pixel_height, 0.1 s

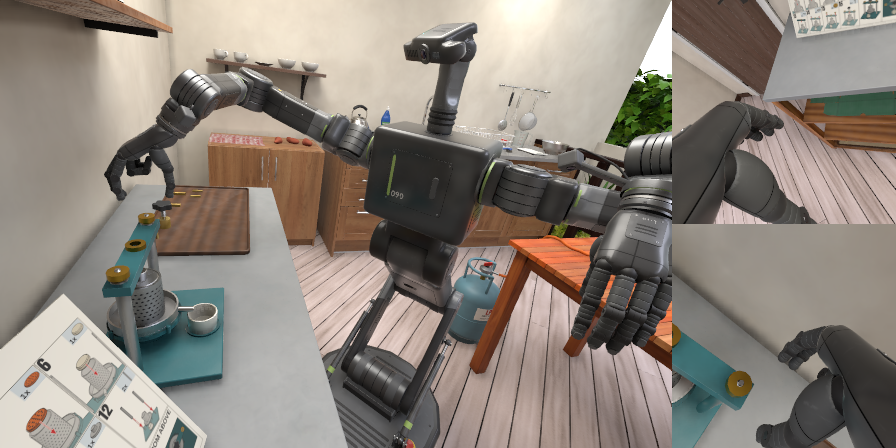R -357 269 625, 0 100 0, -93 0 -36, 70, tips 15 5 124, 24 89 126, 7 89 126, -10 40 66, -21 39 59. L 366 241 340, 0 100 0, 60 0 80, 96, tips 15 12 123, 21 -106 124, 4 -106 125, -13 -107 122, -28 -104 102. Base. Camera 535, 5 42 91, 99 -13 0

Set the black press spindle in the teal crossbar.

R147186257500497500501t500500500i500500500m500500500r500500500l500500499 L585308295 B500500500
